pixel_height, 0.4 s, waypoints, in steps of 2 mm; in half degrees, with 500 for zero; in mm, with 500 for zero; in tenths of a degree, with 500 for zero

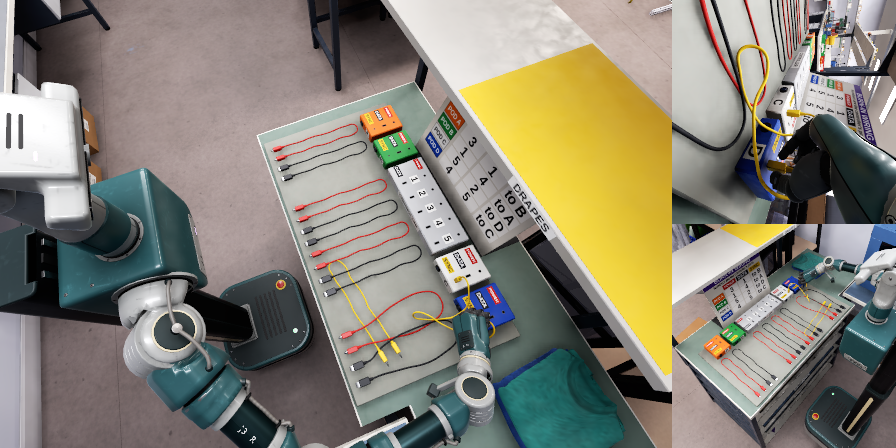R 310 831 69, 67 69 28, -35 -4 94, 8, tips 15 30 124, 15 63 126, 6 44 74, -10 41 66, -21 40 59. Base. Camera 1723, -5 92 38, 100 5 0

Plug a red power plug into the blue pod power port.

R452327481483498544503t500498500i500502500m500500500r500500499l500499501 B500500500
